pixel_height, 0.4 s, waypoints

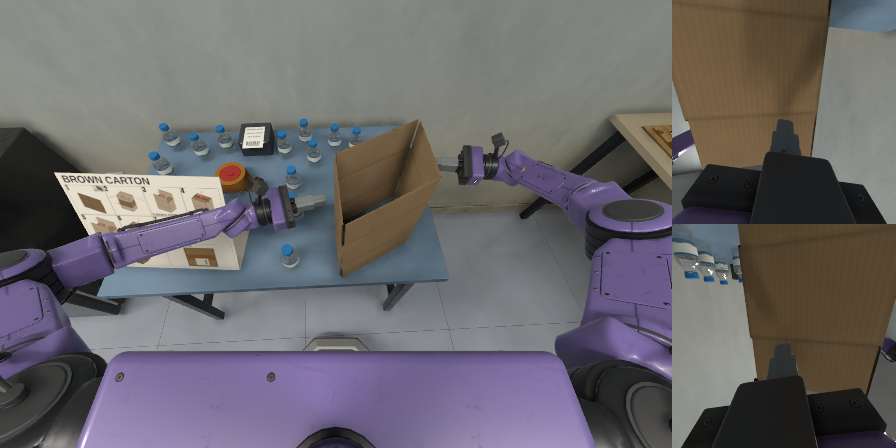R 267 523 493, -98 9 17, -15 16 -98, 0. L -40 521 368, 95 7 29, -28 -16 95, 0. Base. Head 0 60. Camera 757, 0 87 50, 100 0 0

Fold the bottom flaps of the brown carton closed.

R433159255538464466500 L320196256534536539501 B500500500
